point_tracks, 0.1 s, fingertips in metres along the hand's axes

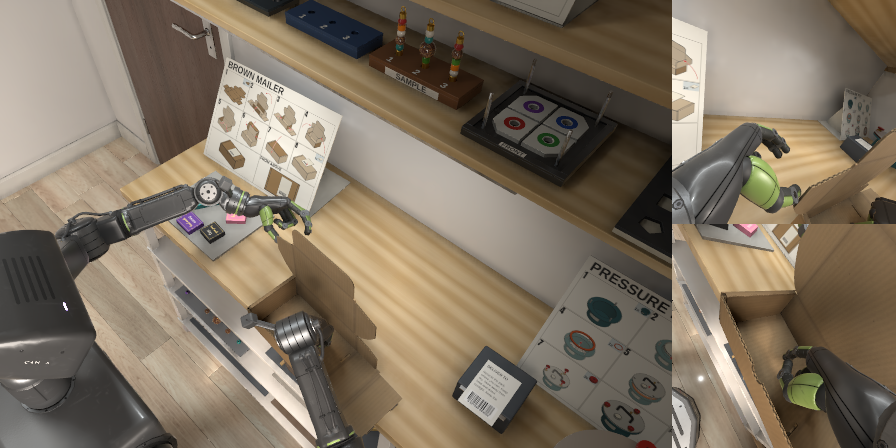R -68 282 1152, -6 78 63, 28 -59 76, 0, tips 32 78 94, 29 110 121, 5 40 64, -10 37 59, -22 37 55. L -93 28 1220, 57 82 -6, -79 52 -34, 47, tips 15 -16 124, 23 -78 125, 6 -78 125, -10 -40 66, -21 -39 60. Base. Camera 1876, 0 -66 -75
0: (305.2, 315.5, 1.076)
1: (302.5, 355.7, 1.144)
2: (305.5, 348.6, 1.159)
3 thumb: (0.032, 0.078, 0.094)
4 index: (0.029, 0.110, 0.121)
5 middle: (0.005, 0.040, 0.064)
6 ring: (-0.010, 0.037, 0.059)
7 little: (-0.022, 0.037, 0.055)
10: (265.6, 192.8, 1.227)
11: (282.8, 243.0, 1.209)
12: (306.3, 227.8, 1.231)
13 thumb: (0.015, -0.016, 0.124)
14 index: (0.023, -0.078, 0.125)
15 middle: (0.006, -0.078, 0.125)
16 ring: (-0.010, -0.040, 0.066)
17 little: (-0.021, -0.039, 0.060)
base: (0.000, 0.000, 0.000)

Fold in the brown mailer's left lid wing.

0: (305.7, 318.5, 1.085)
1: (302.4, 360.6, 1.147)
2: (305.4, 353.8, 1.163)
4 index: (0.027, 0.094, 0.125)
10: (265.8, 192.6, 1.227)
11: (282.9, 242.8, 1.208)
12: (306.4, 227.6, 1.231)
16 ring: (-0.010, -0.040, 0.067)
